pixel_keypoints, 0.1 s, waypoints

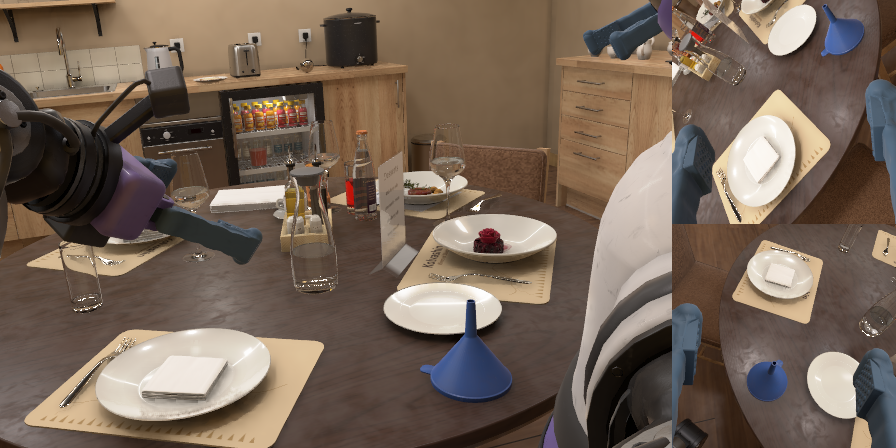R 313 -209 743, -84 47 25, 12 -29 95, 100. L -114 -13 542, 46 17 87, 70 53 -48, 100. Camera 519, -6 -95 -31

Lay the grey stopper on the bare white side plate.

hold
